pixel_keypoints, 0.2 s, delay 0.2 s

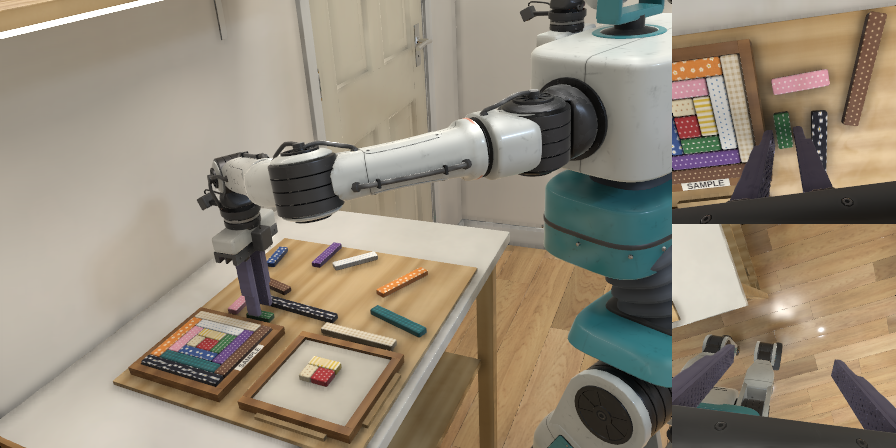R 469 -232 1328, 12 90 43, 80 -34 50, 128. L -141 146 1186, 12 90 43, 46 -43 78, 26. Camera 669, -11 -90 -43

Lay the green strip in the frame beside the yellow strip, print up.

R727244500 L411533501429608502415628502
